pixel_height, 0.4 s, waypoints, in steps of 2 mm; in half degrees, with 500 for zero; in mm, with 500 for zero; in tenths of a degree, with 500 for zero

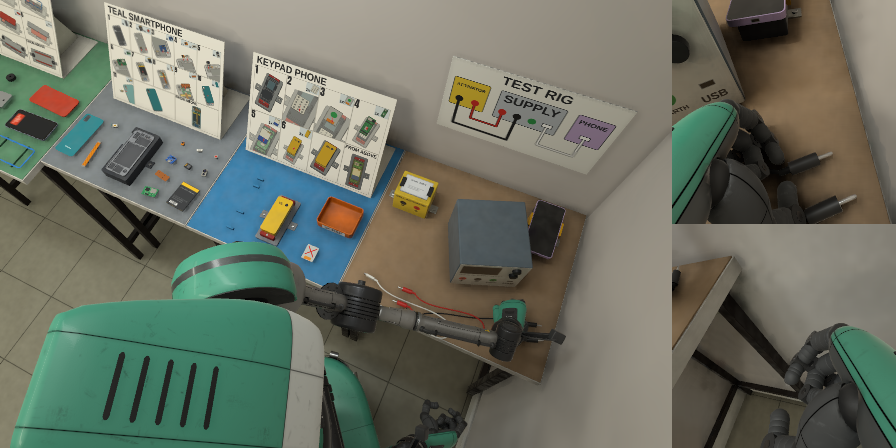R 214 1221 113, 18 55 82, 92 20 -34, 13, tips 17 27 106, 18 67 107, 6 43 74, -10 40 67, -21 39 60. L 428 1192 299, 41 91 -12, -13 -7 -99, 8, tips 17 -31 106, 18 -63 106, 6 -44 74, -10 -40 66, -21 -39 60. Base. Camera 1988, -3 89 45, 100 4 0

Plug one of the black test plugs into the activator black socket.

R442404384500500500501t499500500i500500500m500500500r500500500l499500500 L521325397499499500495t500495500i500503502m500500500r500501500l500500500 B500500500
